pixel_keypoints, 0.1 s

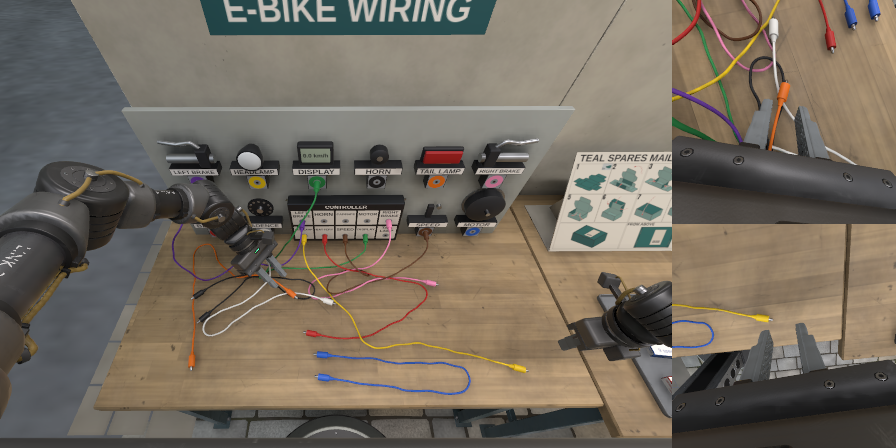R 489 245 624, -1 54 84, 99 -8 6, 28. L -157 144 811, 50 73 46, -50 68 -54, 28. Base. Head 0 52. Camera 1594, 0 -62 -78

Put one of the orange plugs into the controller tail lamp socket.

R782654500 L414533514437589515446572509 B500500500
